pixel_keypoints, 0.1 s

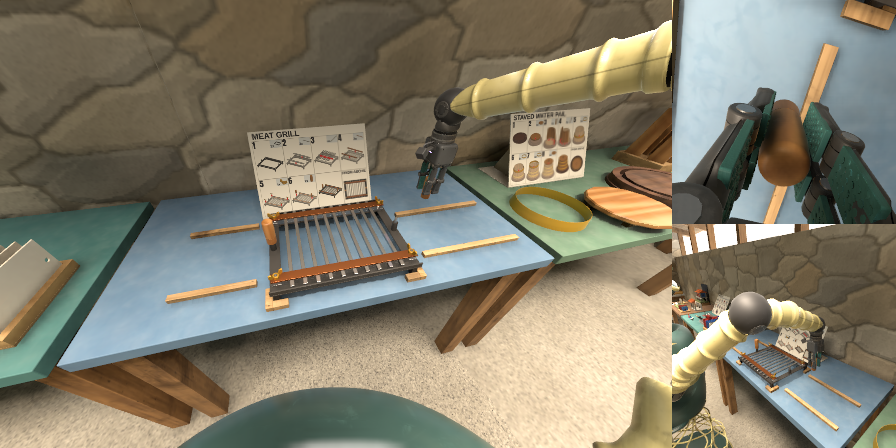R 297 -122 720, 0 76 66, -21 -64 74, 25. Base. Head 0 41. Camera 523, 0 -76 -65

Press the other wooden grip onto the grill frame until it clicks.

R592395460582453477579448452 B500500500 E499500
